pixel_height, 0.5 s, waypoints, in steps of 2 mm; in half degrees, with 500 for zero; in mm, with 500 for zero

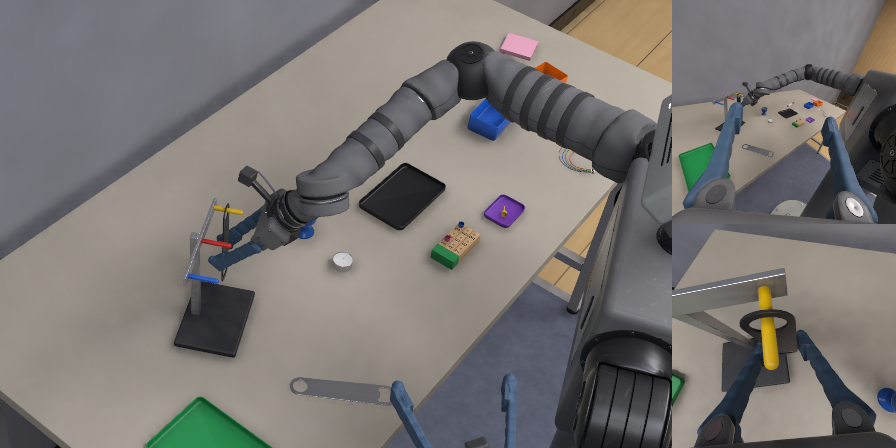R -87 1335 1250, -65 75 12, 19 0 98, 38. L 231 1025 746, -11 7 99, 99 -3 11, 124. Camera 2233, 6 71 71, 100 -8 0

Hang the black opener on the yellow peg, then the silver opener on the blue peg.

R222250449500500501524
